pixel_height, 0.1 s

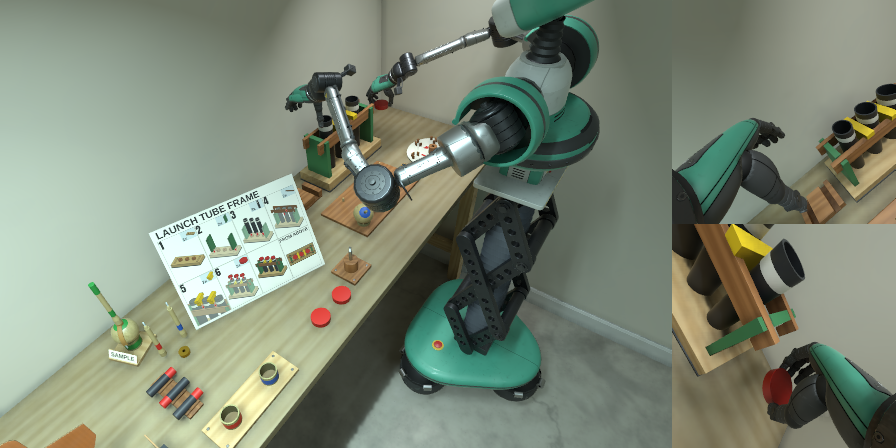R 122 899 1593, 8 94 32, -96 -1 27, 49, tips 15 15 124, 22 79 125, 4 78 126, -12 72 122, -27 74 109. L -127 705 1207, -6 97 23, 66 21 -73, 93, tips 15 7 124, 21 -100 125, 4 -101 125, -12 -101 122, -28 -101 104. Base. Camera 1057, -5 70 71, 100 6 0

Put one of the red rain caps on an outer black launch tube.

R376092209500506500485t501518497i499489499m500491498r500500500l500500500 L308113352t500500500i500499500m500499500r500500500l500500500 B500500500
